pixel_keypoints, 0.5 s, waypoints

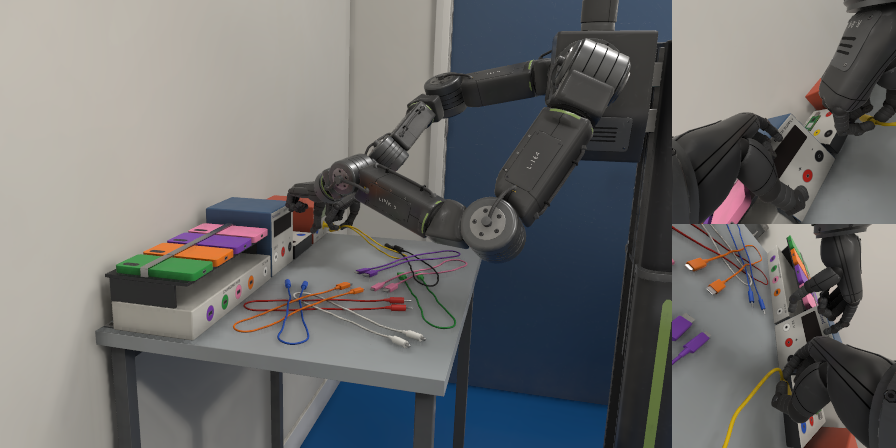R 4 14 1456, -22 87 44, -84 7 -54, 0, tips 14 31 90, 16 46 92, 5 36 56, -8 35 50, -18 34 46. L -72 -10 1369, -30 80 52, 62 58 -54, 44, tips 13 0 101, 13 -78 102, 6 -36 63, -8 -34 56, -17 -33 50. Base. Camera 1255, 1 -97 -24

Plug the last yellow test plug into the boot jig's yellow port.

R489414535490493505482492511t500503499i500497498m500500500r500500500l500500500 L482420500t500499500i500500500m500500500r500500500l500500500 B500500500
